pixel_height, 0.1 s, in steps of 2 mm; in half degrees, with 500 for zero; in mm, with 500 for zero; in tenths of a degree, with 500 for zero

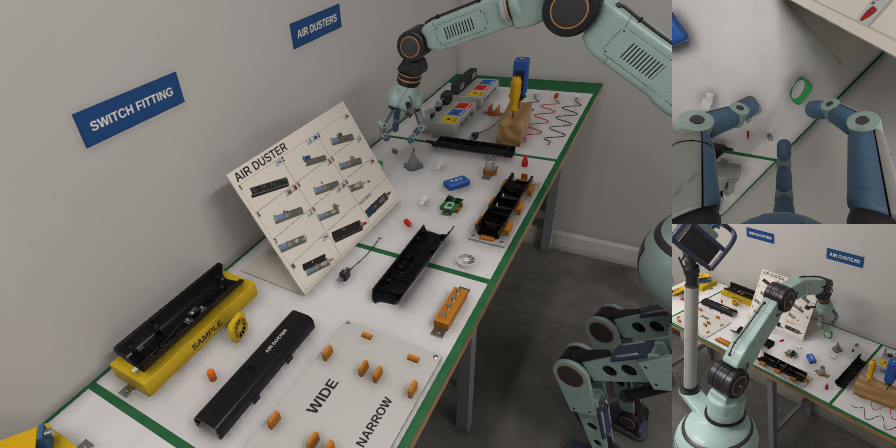R 102 555 1246, -22 97 13, -85 -25 46, 56, tips 0 -39 146, 30 17 145, -30 17 145. Base. Camera 1498, -7 55 83, 99 12 0

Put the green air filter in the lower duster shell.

R388147451500505502515t500496501i508504502m492504502 B500500500
